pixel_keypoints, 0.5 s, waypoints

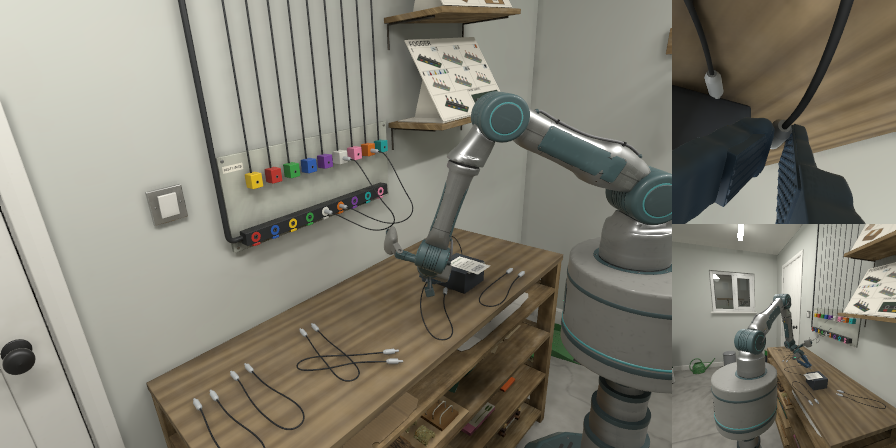R 287 167 1306, 15 33 93, -93 -28 25, 9. Base. Camera 716, -9 -93 -35

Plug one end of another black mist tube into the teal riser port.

R613465458592496453587493444 B500500500
